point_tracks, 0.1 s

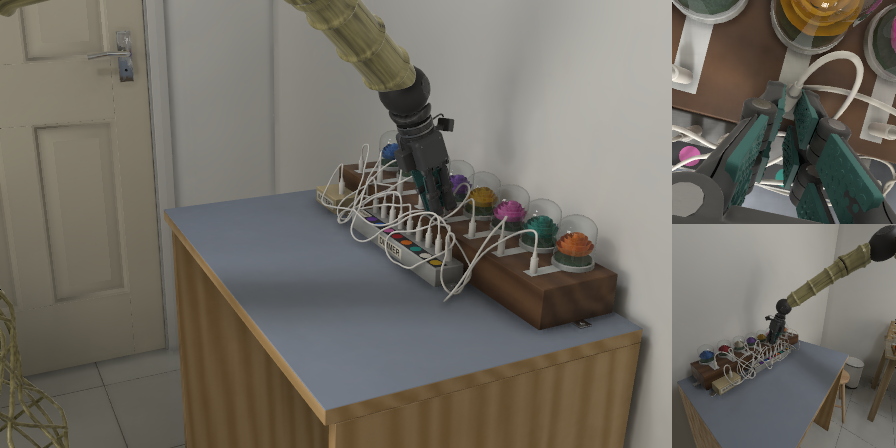R 190 -40 1481, 32 82 48, 43 33 -84, 11. Base. Camera 591, 1 -94 -35
0: (420.6, 145.0, 1.424)
1: (433.5, 198.7, 1.494)
2: (442.4, 203.8, 1.468)
base: (0.000, 0.000, 0.000)

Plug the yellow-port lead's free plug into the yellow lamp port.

0: (423.3, 149.1, 1.430)
1: (437.6, 203.3, 1.496)
2: (443.4, 206.7, 1.479)
